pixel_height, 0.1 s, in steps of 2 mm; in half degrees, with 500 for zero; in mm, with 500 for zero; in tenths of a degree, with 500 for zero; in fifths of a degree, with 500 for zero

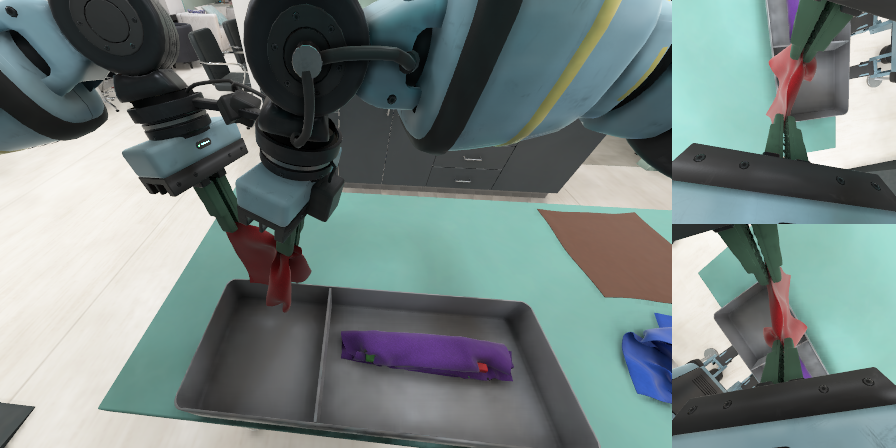R -60 232 194, -21 98 2, 39 6 92, 3. L -145 233 233, 18 97 -16, -41 -7 -91, 4. Base. Head 0 46. Camera 1269, 0 72 70, 100 0 0

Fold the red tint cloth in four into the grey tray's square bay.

R285258518495487501501 L215239519495487502501
